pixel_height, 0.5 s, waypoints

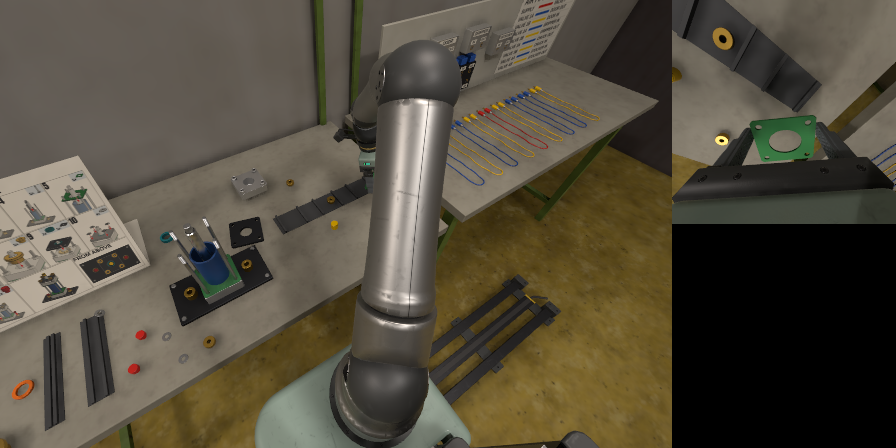R 116 599 660, 19 98 4, 26 -9 96, 89. Base. Camera 678, 0 78 63, 100 0 0

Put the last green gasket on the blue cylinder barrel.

R328172174498518499490 B500500500
